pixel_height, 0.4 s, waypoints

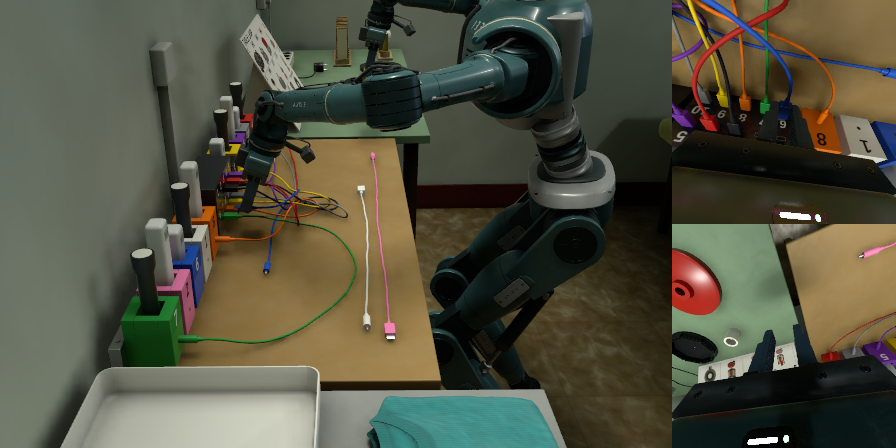R 79 458 1907, -22 98 3, -11 0 -99, 26. L -187 567 1279, -34 94 3, -6 1 -100, 16. Base. Camera 638, -1 43 90, 100 2 0

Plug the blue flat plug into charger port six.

R367070180 L241217040500494500484 B500500500
